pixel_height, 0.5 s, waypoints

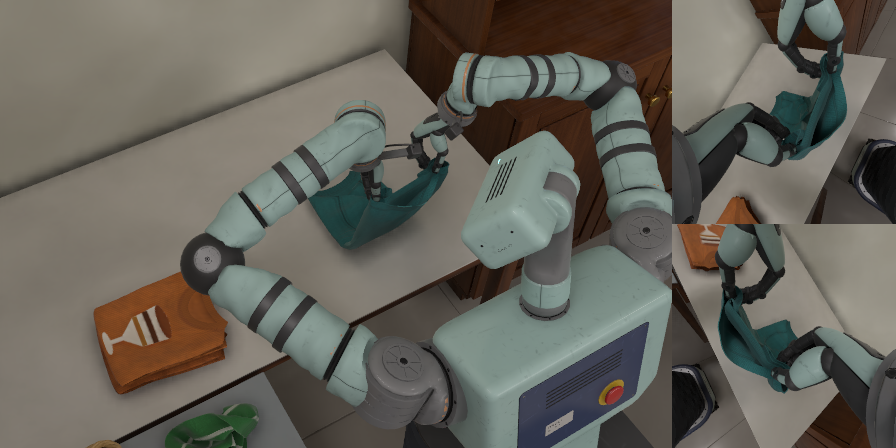R 177 1064 915, 18 93 -32, -76 34 55, 1, tips 14 35 102, 18 47 104, 3 49 104. L 76 1065 852, 18 93 -32, 11 -35 -93, 0, tips 13 -35 103, 18 -46 104, 3 -46 103. Base. Camera 1331, 1 80 60, 100 -1 0

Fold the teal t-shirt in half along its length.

R433164272500500500499t501510496i499492497m500498499 L375192272500500500501t502490496i499507498m500502499 B500500500
